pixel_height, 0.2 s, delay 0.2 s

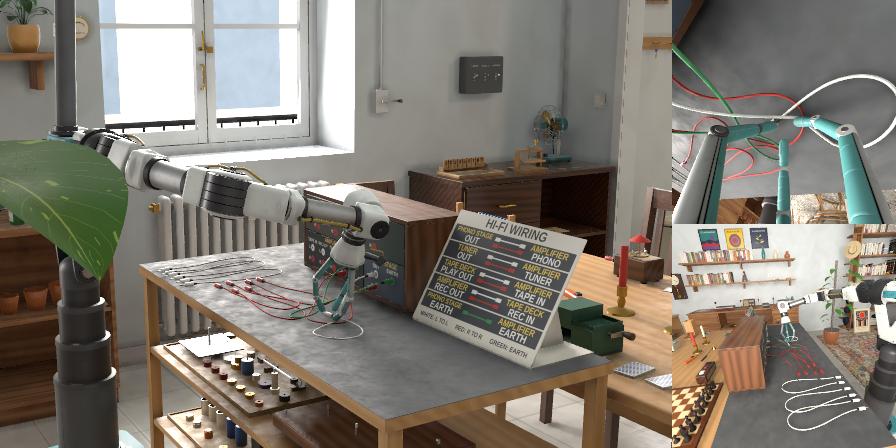R -15 671 2198, -27 93 25, -54 7 -84, 29, tips 0 -19 200, 23 10 202, -16 9 200. Base. Camera 700, 0 20 98, 100 0 0

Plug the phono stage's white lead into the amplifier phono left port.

R323306032500500500496t500500500i494499498m500500500
